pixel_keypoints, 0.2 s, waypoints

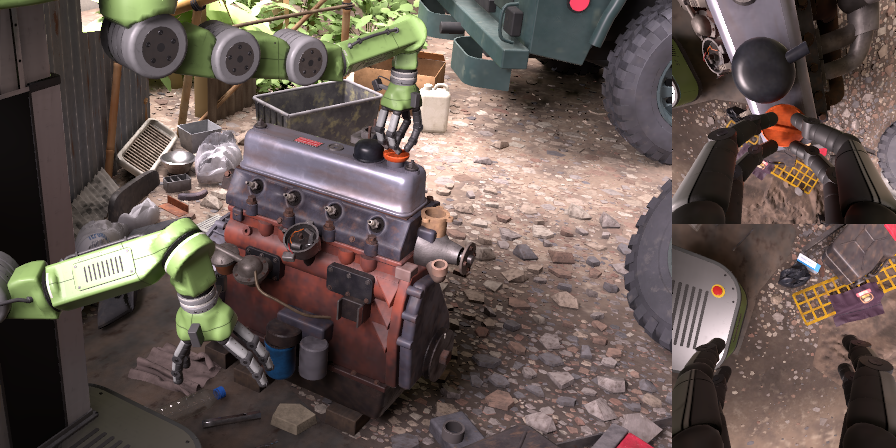R -187 242 1433, 16 81 56, 97 -2 -25, 126, tips 18 -74 147, 18 74 147, -18 74 147, -18 -74 147. L 141 -182 1997, -6 90 44, 75 -25 61, 13, tips 18 14 147, 18 -15 146, -18 -15 147, -18 14 147. Camera 872, 5 -89 -45

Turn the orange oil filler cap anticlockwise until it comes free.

R369636500346715500428719500 L565311502566382503554388500i500500501m500500500r500500500
